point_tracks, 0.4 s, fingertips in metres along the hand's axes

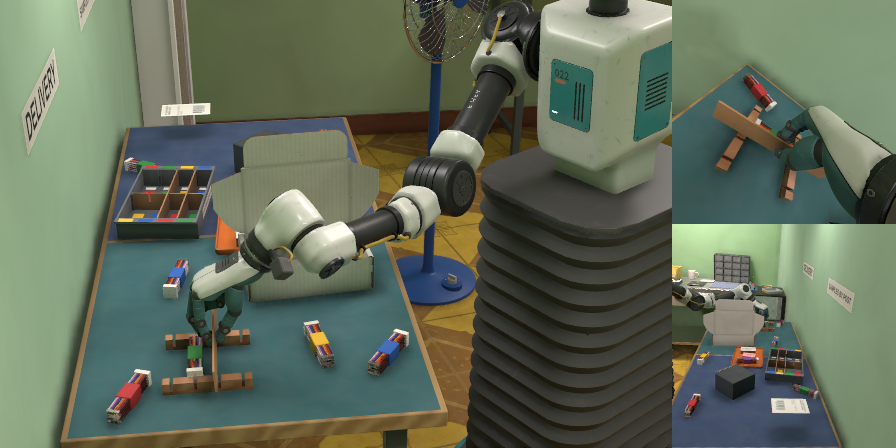R -185 170 1486, -10 89 45, -99 -4 -14, 0, tips 16 42 124, 24 53 125, 9 53 124, -9 41 58, -21 38 54. Base. Camera 881, -1 -89 -46
0: (217.4, 265.6, 1.432)
1: (220.5, 334.1, 1.487)
2: (207.4, 333.7, 1.484)
3 thumb: (0.016, 0.042, 0.124)
4 index: (0.024, 0.053, 0.125)
5 middle: (0.009, 0.053, 0.124)
6 ring: (-0.009, 0.041, 0.058)
7 little: (-0.021, 0.038, 0.054)
base: (0.000, 0.000, 0.000)

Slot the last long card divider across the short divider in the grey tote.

0: (197.1, 199.3, 1.437)
1: (203.9, 270.1, 1.492)
2: (190.7, 269.9, 1.490)
3 thumb: (0.020, 0.075, 0.105)
4 index: (0.020, 0.039, 0.119)
5 middle: (0.006, 0.041, 0.118)
6 ring: (-0.010, 0.041, 0.058)
7 little: (-0.020, 0.038, 0.054)
